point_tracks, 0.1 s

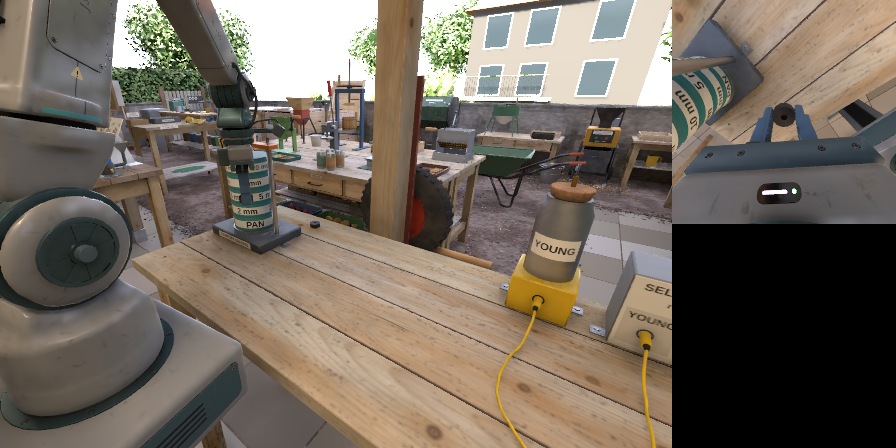R -206 -61 710, 1 92 39, 31 37 -88, 30. Base. Camera 408, -1 -92 -40
0: (237.9, 142.7, 0.663)
1: (244.4, 193.1, 0.732)
2: (245.6, 199.6, 0.688)
base: (0.000, 0.000, 0.000)

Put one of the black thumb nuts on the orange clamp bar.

0: (243.7, 119.1, 0.674)
1: (248.8, 172.5, 0.729)
2: (251.4, 174.3, 0.713)
